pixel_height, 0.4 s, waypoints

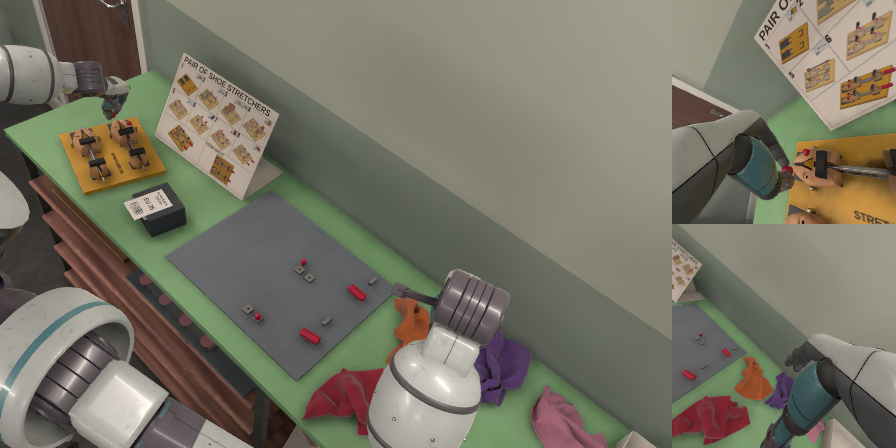R 299 845 545, 0 100 0, 47 0 88, 119, tips 21 -14 152, 30 130 154, 6 130 155. L -564 1178 1464, -28 95 15, -36 4 -93, 1, tips 22 -42 153, 24 -72 155, 9 -56 79. Base. Camera 1303, 9 74 67, 99 -13 0

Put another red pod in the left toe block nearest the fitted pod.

R442323458 L112119086501499500499t501488496i502511496m500500500 B500500500
